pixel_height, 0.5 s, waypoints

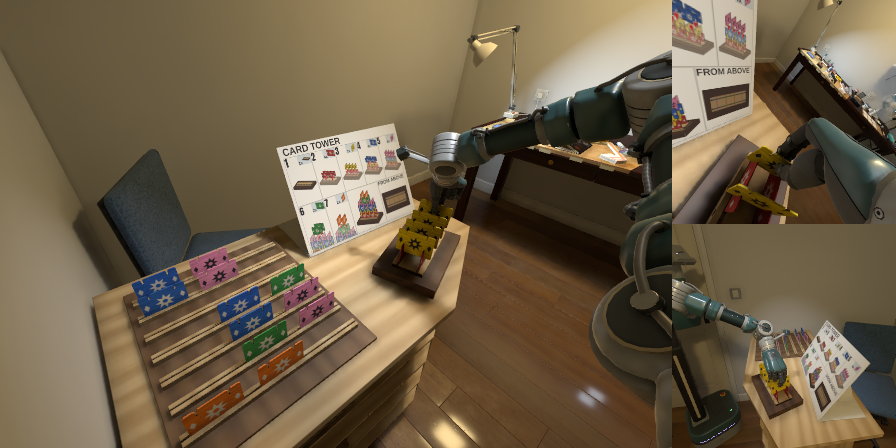R 279 419 706, 1 100 5, 52 -5 85, 0, tips 13 39 124, 23 51 125, 6 51 125, -10 43 56, -22 42 51. Base. Camera 544, 1 56 83, 100 -2 0

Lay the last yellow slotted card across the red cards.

R434206125500500500500t501512496i499495498m500495497r500500500l500500500 B500500500
